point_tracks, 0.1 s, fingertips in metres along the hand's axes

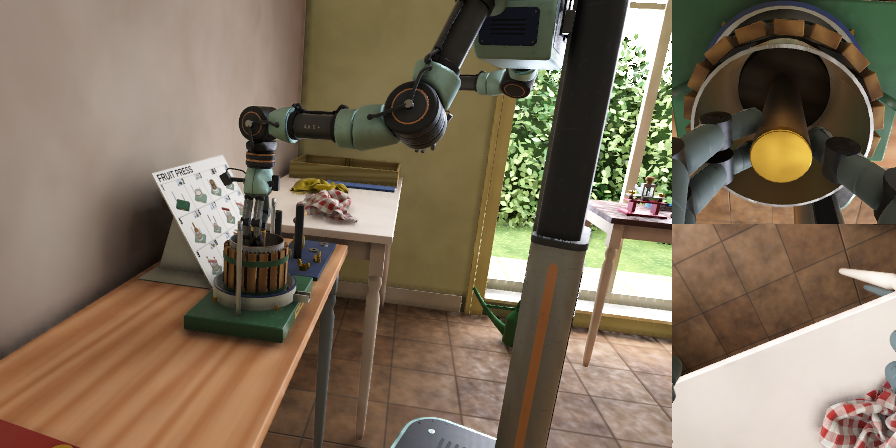R 340 -286 1848, -7 97 25, -48 18 -86, 126, tips 0 -75 146, 12 74 147, -12 74 147. L -167 25 1051, -7 97 24, 15 -22 96, 25, tips 0 22 145, 12 -21 146, -12 -21 146. Base. Camera 1228, 7 -97 -25
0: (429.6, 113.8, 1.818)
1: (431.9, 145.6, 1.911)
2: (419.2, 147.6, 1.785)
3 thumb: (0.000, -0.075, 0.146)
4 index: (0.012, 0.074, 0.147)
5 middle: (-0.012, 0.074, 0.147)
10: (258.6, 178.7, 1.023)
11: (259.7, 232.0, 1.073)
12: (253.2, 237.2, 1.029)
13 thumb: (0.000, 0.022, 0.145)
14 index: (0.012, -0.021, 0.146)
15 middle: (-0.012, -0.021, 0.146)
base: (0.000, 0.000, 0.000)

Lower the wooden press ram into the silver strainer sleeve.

0: (429.6, 113.8, 1.818)
1: (431.8, 145.6, 1.911)
2: (419.1, 147.5, 1.785)
10: (258.8, 178.9, 1.023)
11: (260.0, 232.1, 1.074)
12: (253.2, 237.5, 1.028)
13 thumb: (0.000, 0.024, 0.145)
14 index: (0.012, -0.023, 0.146)
15 middle: (-0.012, -0.023, 0.146)
